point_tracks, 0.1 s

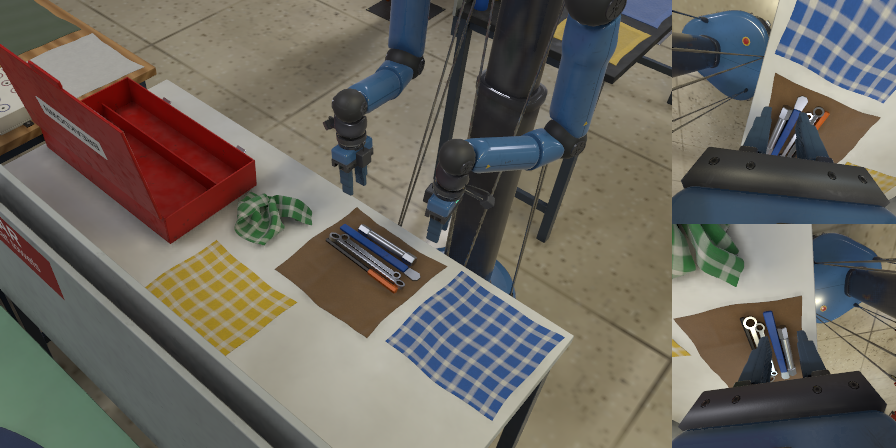R 45 -96 1720, 7 75 66, 68 -52 52, 37. L 232 14 1620, -7 68 73, -52 60 -61, 36. Base. Camera 1305, 3 -69 -72
0: (350.9, 142.7, 1.641)
1: (345.5, 189.1, 1.706)
2: (361.2, 177.5, 1.735)
10: (446.4, 191.8, 1.533)
11: (431.2, 236.6, 1.603)
12: (441.8, 221.9, 1.637)
base: (0.000, 0.000, 0.000)

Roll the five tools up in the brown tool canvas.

0: (357.6, 148.2, 1.648)
1: (349.6, 192.7, 1.716)
2: (364.4, 181.7, 1.745)
10: (442.4, 195.6, 1.544)
11: (427.7, 239.8, 1.615)
12: (440.6, 226.2, 1.646)
